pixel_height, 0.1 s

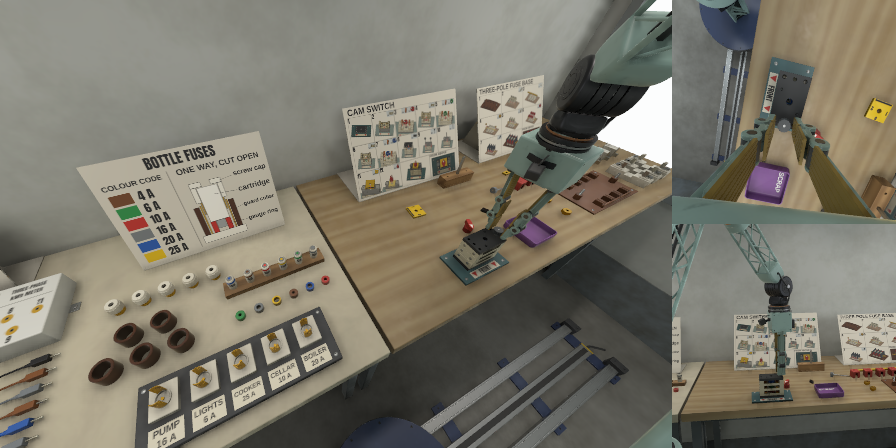R 443 475 446, 0 100 0, -52 0 85, 31. Base. Camera 602, 0 72 69, 100 0 0

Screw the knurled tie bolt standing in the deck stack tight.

R501225127500502500500 B500500500
